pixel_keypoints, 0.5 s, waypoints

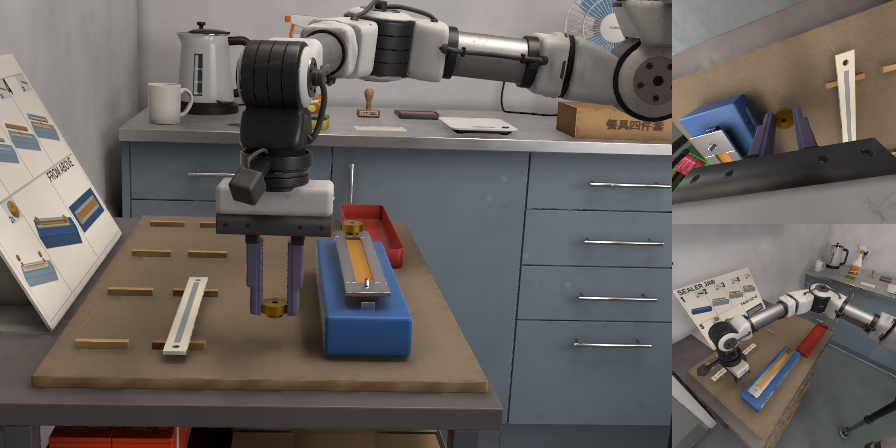R -61 77 925, -3 97 23, -100 -3 1, 25. Base. Camera 349, 4 -97 -23

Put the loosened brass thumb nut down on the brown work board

R438480507457655503419650512
